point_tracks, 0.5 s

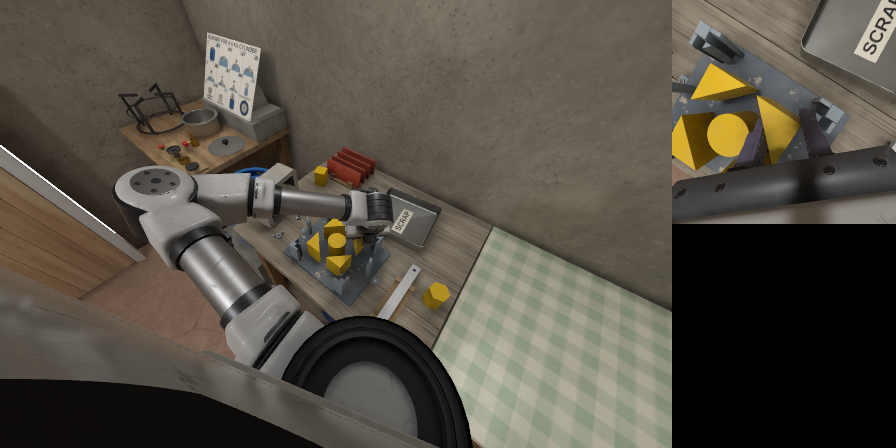R 77 36 680, -3 28 96, 100 -7 6, 37. Base. Camera 1432, 0 -62 -79
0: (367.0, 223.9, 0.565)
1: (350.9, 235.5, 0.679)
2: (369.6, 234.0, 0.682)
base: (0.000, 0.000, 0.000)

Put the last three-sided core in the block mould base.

0: (366.7, 226.2, 0.572)
1: (352.4, 237.1, 0.685)
2: (367.7, 236.0, 0.688)
